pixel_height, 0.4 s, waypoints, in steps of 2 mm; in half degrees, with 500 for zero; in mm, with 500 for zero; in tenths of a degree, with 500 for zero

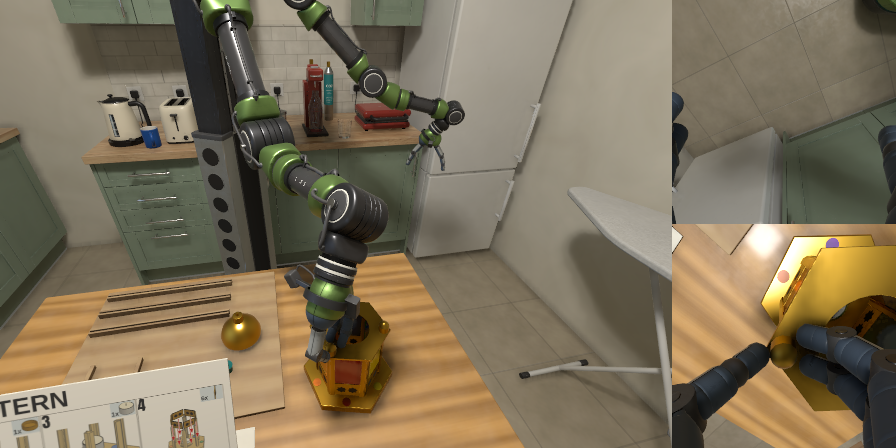R -5 462 338, 0 100 2, 49 -2 87, 19, tips 0 -19 145, 12 17 146, -12 17 146. L 395 531 1305, 0 100 0, -95 0 31, 126, tips 0 75 145, 12 -74 147, -12 -74 147. Base. Camera 1484, 1 54 84, 100 -1 0

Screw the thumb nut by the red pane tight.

R329346511498413499493t500503500i500495501m500495501 L425163477 B500500500
